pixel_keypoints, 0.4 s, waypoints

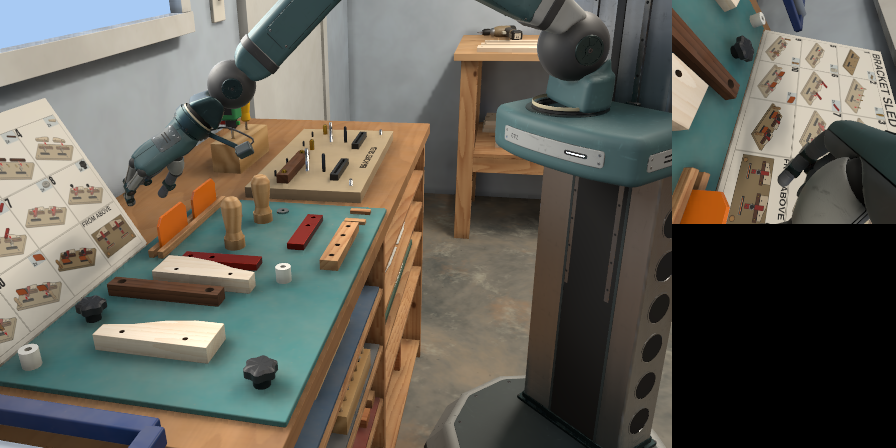R -314 -48 1084, -38 63 68, -72 26 -65, 26, tips 15 18 124, 15 75 125, 6 43 74. Base. Camera 1284, -3 -92 -39

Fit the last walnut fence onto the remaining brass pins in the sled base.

R318484390296547391276564385t500500500i500500499m500500500 B500500500
